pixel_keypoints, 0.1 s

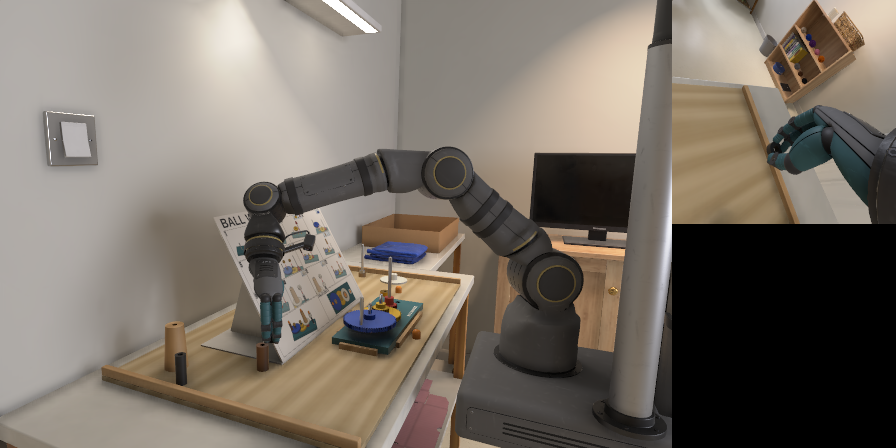R -100 169 682, -2 99 15, 11 16 -98, 12, tips 13 26 104, 20 51 105, 5 48 105. Base. Camera 391, 1 -99 -15

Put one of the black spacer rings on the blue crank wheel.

R434545495434654487434662504t501512497i499495499m500495498 B500500500
